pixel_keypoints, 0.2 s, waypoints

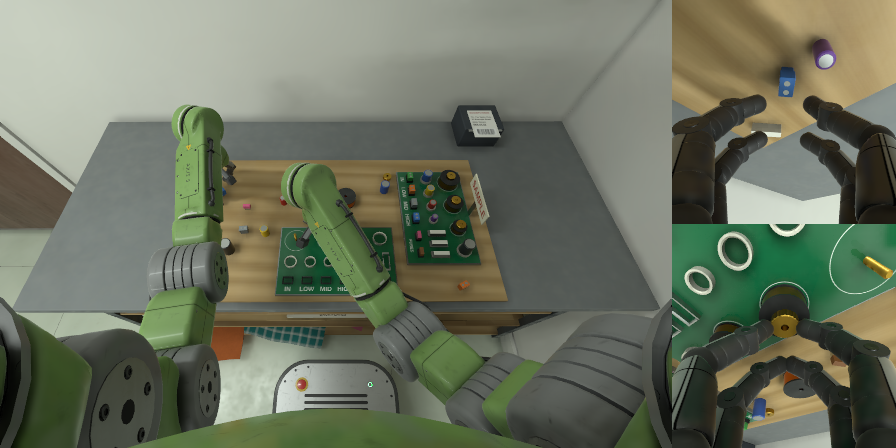R -13 8 762, 13 29 95, -86 -45 25, 18, tips 18 -16 146, 18 18 146, -18 7 146, -18 -4 146. L -338 -127 842, -25 27 93, -68 64 -37, 30, tips 18 23 147, 18 -23 146, -18 -23 147, -18 23 146. Base. Head 0 60. Camera 730, 0 -50 -87

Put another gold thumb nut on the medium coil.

R483477504498511496493501497t500510496i500485494m500485493r500515492 L372400500370438500385423500t500500500i500499500m500500500r500500500 B500500500
